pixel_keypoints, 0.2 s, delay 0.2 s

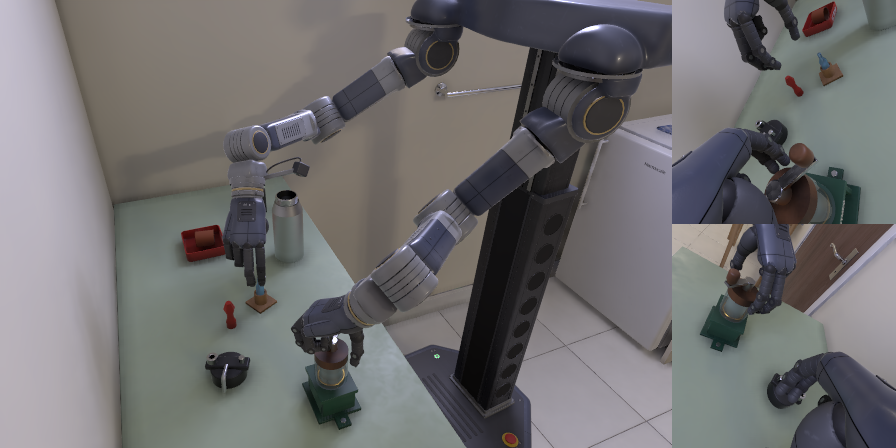R -149 86 921, -1 84 54, 5 54 -84, 54, tips 15 12 124, 24 81 125, 6 82 126, -10 40 66, -21 39 60. L -8 210 793, -1 84 54, 90 24 -36, 68, tips 15 -5 124, 24 -88 125, 6 -88 125, -10 -40 61, -22 -40 54. Base. Camera 1575, 1 -84 -54

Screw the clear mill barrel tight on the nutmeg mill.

R417486500424548498420581503t500501500i500500500m500500500r500500499l500500500 L494605500516674539471698462t500500500i500500500m500500500r500500503l501501505 B500500500
